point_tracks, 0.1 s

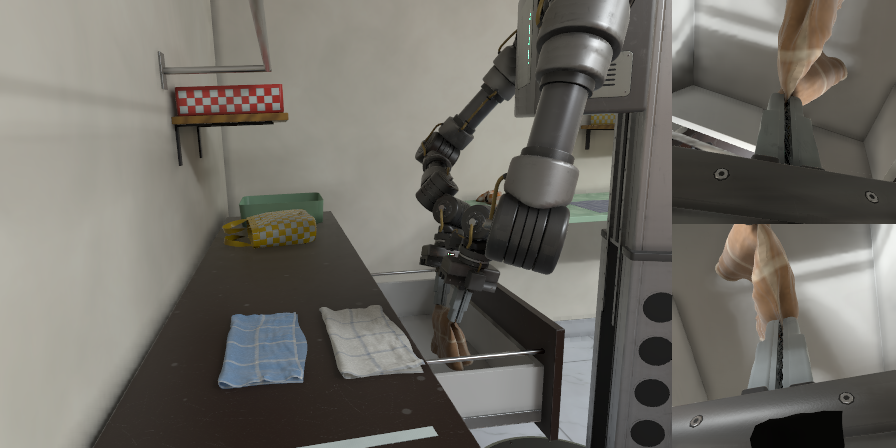R 242 176 1091, -18 97 -14, -97 -20 -17, 2. L 253 194 998, -24 94 23, 97 20 16, 3. Base. Camera 1162, -4 -98 -20
0: (446.6, 248.1, 1.108)
1: (443.6, 299.7, 1.093)
2: (434.8, 298.1, 1.089)
10: (471.4, 262.3, 0.971)
11: (459.1, 315.4, 1.000)
12: (449.2, 313.6, 0.997)
base: (0.000, 0.000, 0.000)

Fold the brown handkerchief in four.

0: (448.9, 256.5, 1.124)
1: (450.0, 307.7, 1.099)
2: (440.8, 306.4, 1.095)
10: (473.8, 269.3, 0.987)
11: (466.4, 324.2, 1.004)
12: (456.3, 322.8, 1.001)
